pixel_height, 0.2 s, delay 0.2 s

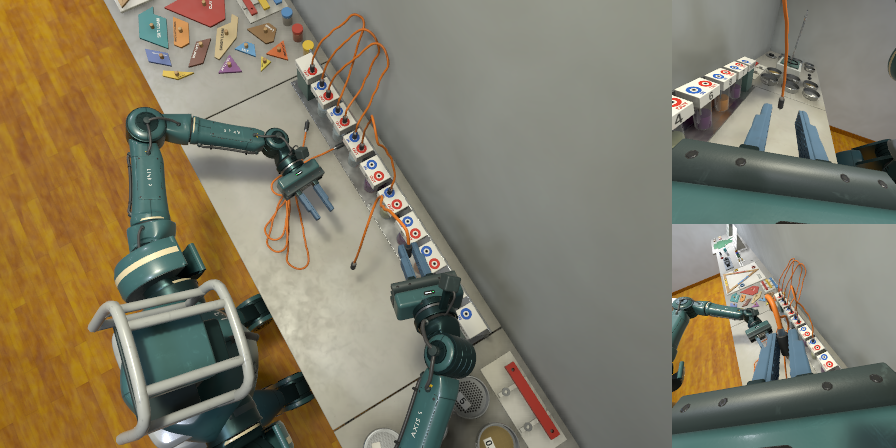R 165 889 217, -19 43 88, 98 0 21, 12. L 14 1204 395, 59 14 -80, -80 -7 -60, 30. Base. Camera 1429, 4 96 29, 100 -4 0

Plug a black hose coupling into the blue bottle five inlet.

R408251540500500500488 L335239172479496491500 B500500500
